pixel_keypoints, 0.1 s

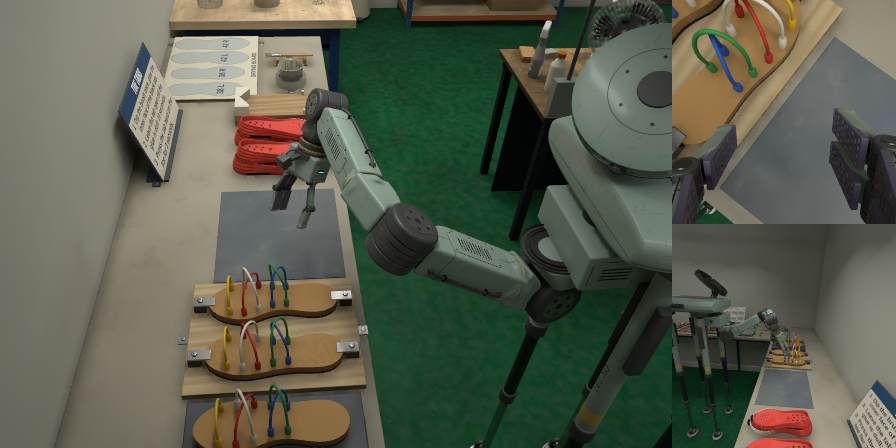R -99 -25 1307, -33 86 39, -67 -51 55, 70. Base. Camera 1027, 3 -75 -66

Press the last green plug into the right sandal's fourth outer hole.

done
